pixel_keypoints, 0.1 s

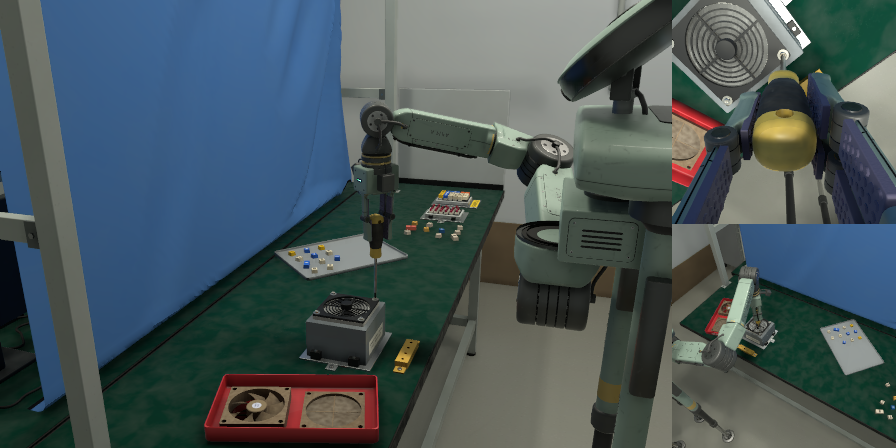R 88 15 1365, 2 95 32, 87 -17 47, 30. Base. Camera 712, -2 -95 -31

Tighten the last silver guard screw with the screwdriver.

R539431500529511509548510492 B500500500
